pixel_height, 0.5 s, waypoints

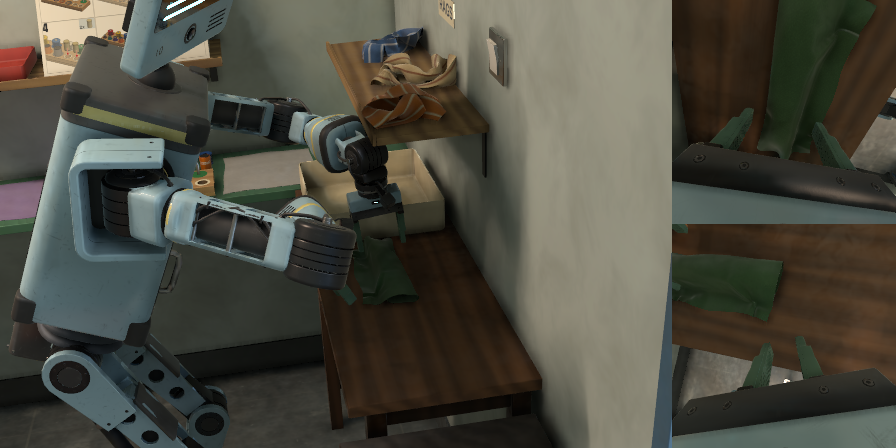R -55 928 1533, 42 88 24, 50 0 -86, 33. L 28 933 1750, 10 100 1, -99 10 -13, 83. Base. Camera 994, -3 45 89, 100 8 0

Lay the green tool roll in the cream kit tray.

R343292066 L383258016499500510500 B500500500
